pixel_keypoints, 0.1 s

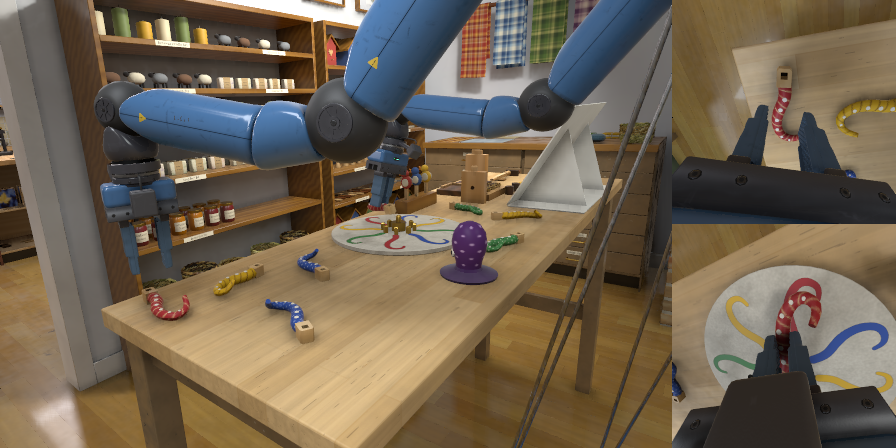R 105 -54 1056, -19 97 17, 74 2 68, 14. L -281 57 662, 5 97 26, 86 -17 48, 35. Base. Camera 285, -5 -97 -25

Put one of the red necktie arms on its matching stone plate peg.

R557396511538465509544467501 L302438500 B500500500
